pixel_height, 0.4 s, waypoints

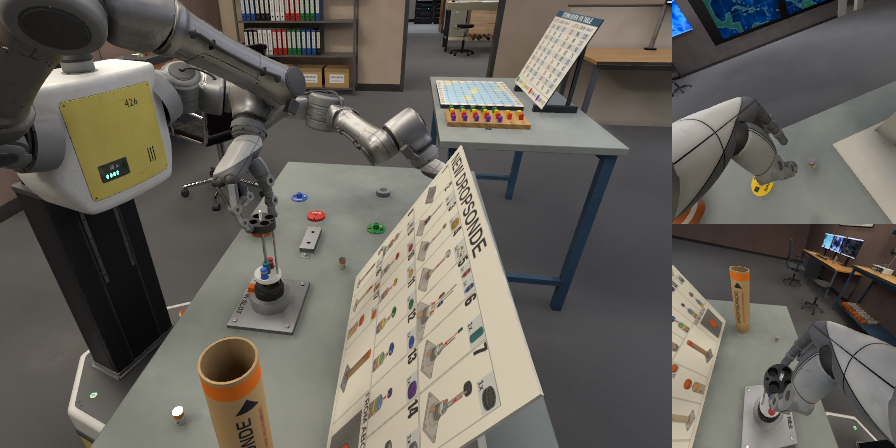R -142 360 618, 30 93 -23, -59 0 -80, 31, tips 13 16 134, 16 77 135, 7 49 67, -11 47 60. L 247 469 768, -3 95 -31, -99 2 17, 17, tips 15 -28 134, 17 -74 135, 7 -47 80, -11 -43 71. Base. Camera 566, -1 52 86, 100 1 0

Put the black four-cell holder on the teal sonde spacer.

R259230180500500500485t500516498i502485497m500500500r500500500 L449224097500500500499t500501500i500500500m500500500r500500500
